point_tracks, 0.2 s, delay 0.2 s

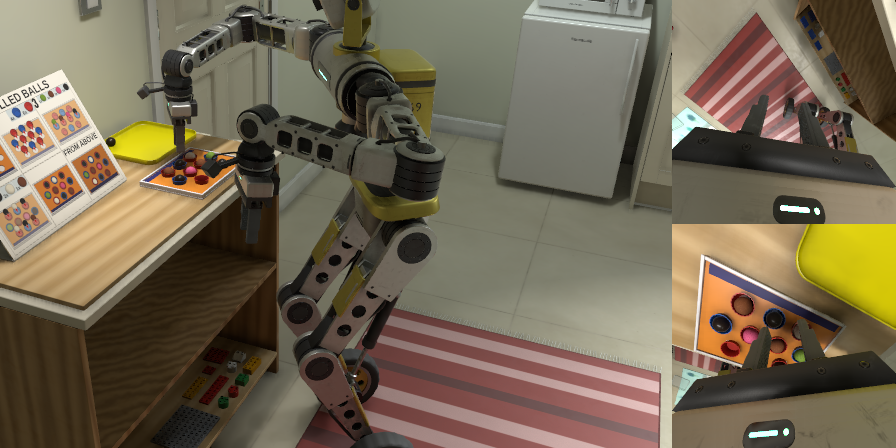R -399 -204 1963, -8 89 46, -30 -46 84, 38. L -161 11 1430, -13 89 44, -29 -46 84, 42. Base. Camera 851, 4 -88 -48
0: (177.4, 97.8, 1.908)
1: (179.8, 147.3, 1.938)
2: (176.9, 138.8, 1.987)
10: (253.6, 169.7, 1.377)
11: (244.8, 221.2, 1.456)
12: (251.4, 237.0, 1.404)
base: (0.000, 0.000, 0.000)

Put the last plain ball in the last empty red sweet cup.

0: (149.1, 90.5, 1.949)
1: (149.1, 139.1, 1.979)
2: (148.3, 130.7, 2.028)
